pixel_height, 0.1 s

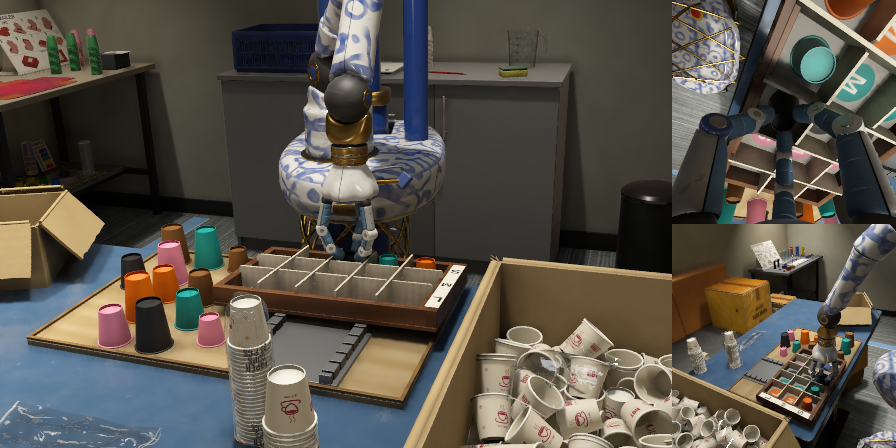R 6 479 1179, -1 100 -7, -40 -7 -91, 22, tips 0 -19 146, 17 9 146, -16 10 147. Base. Camera 546, -1 34 94, 100 4 0

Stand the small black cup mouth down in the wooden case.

R350250067500500500503t500499500i501500500m499501500 B500500500
